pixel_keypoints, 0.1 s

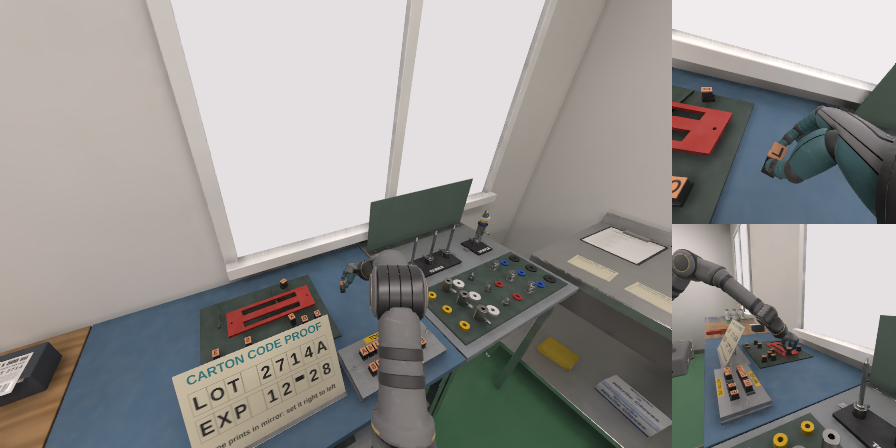R 26 212 881, -47 79 38, -12 -49 87, 9, tips 13 24 104, 13 53 105, 5 38 52. Base. Head -26 31. Camera 742, 0 -85 -52

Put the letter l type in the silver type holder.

R547563464529605462527600452t501514496i502486495m500500501 B500500500
